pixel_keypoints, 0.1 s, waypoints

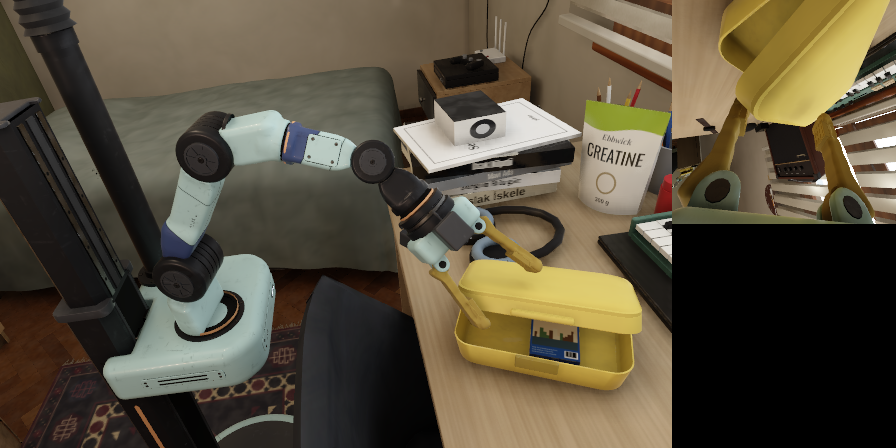R 205 81 591, 72 70 4, 69 -72 7, 79. Camera 774, -15 -82 -55

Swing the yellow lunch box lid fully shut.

R594550504635693509690608498
